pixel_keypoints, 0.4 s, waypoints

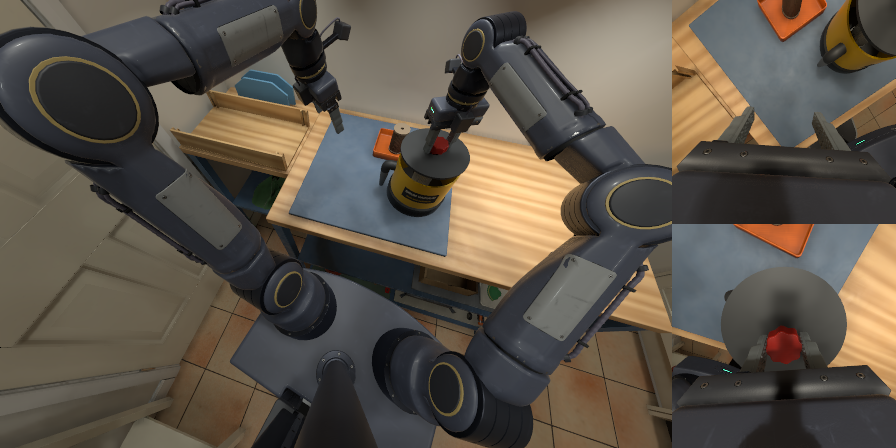R 258 -197 568, 0 47 88, 99 -15 8, 43. L -17 -264 552, 25 30 92, 54 75 -39, 80. Base. Camera 634, 0 -46 -89

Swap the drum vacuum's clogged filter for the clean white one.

R620327528588392525606389523 L475272500504358497481322503 B500500500
